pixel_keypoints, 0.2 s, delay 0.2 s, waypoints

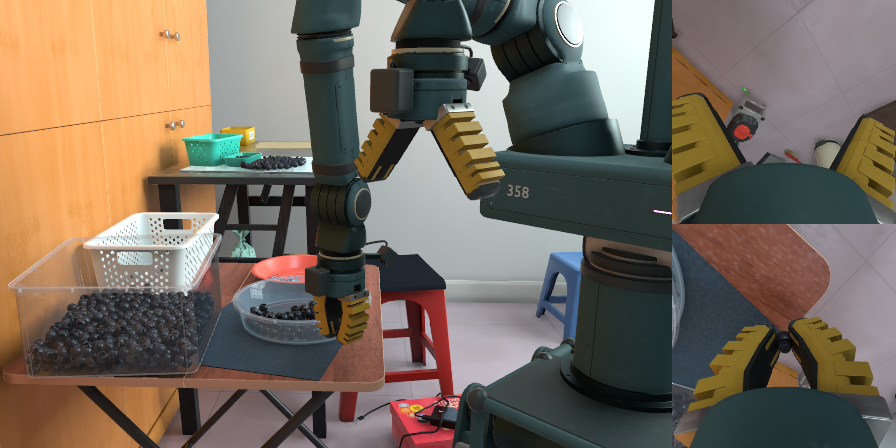R 7 158 912, 0 97 23, 67 17 -72, 11. L 80 -33 564, 0 97 22, 67 17 -72, 87. Camera 953, 0 -97 -22

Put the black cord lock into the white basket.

R502534502496646500508654504 L590244500636458497543435503
